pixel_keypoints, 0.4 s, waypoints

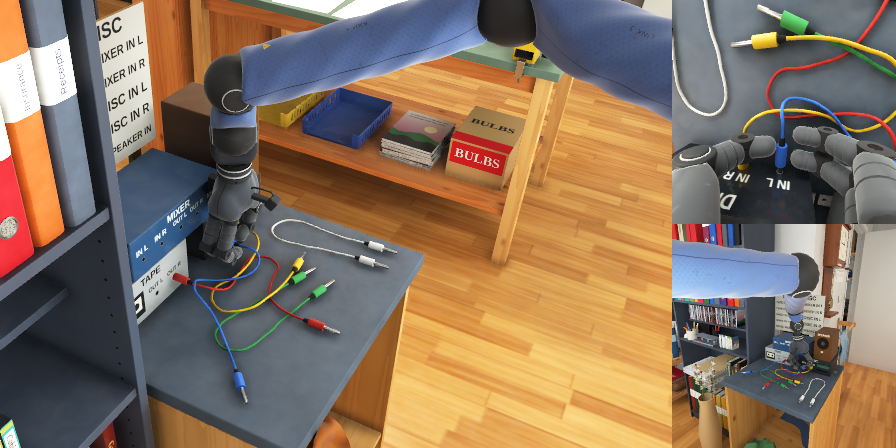R -187 41 1342, -9 71 69, -43 60 -67, 17, tips 0 -21 158, 15 19 160, -15 19 160. Base. Camera 873, 7 -80 -60

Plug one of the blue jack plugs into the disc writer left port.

R401461498407522500395542497t500500500i500500500m500500500 B500500500
